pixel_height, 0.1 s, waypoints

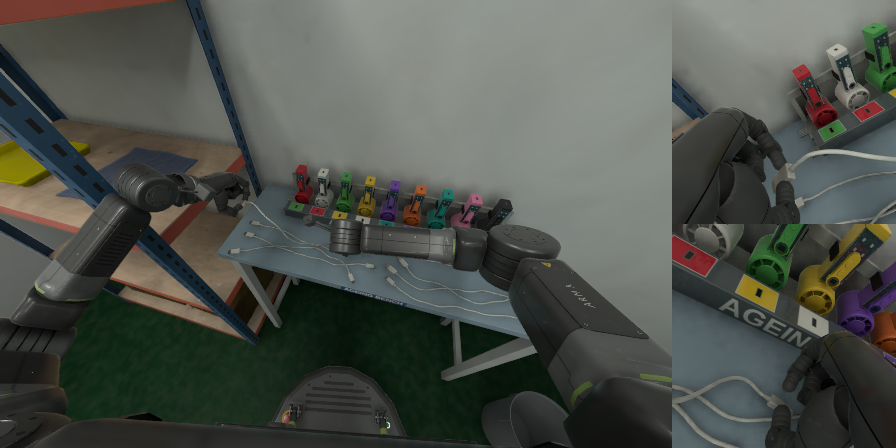R 42 568 393, -7 100 3, 45 0 89, 5, tips 17 32 106, 18 62 108, 6 43 74, -10 40 66, -22 39 59. L -246 420 429, 24 96 15, -27 21 -94, 4, tips 16 -33 107, 19 -59 108, 6 -45 62, -10 -43 55, -22 -42 50. Base. Camera 580, 0 76 65, 100 0 0

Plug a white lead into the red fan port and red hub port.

R348249001500506500500t500500500i499500500m500500500r500500500l500500500 L243204158500500500497t501490495i501509495m500501500r500500500l501502501 B500500501
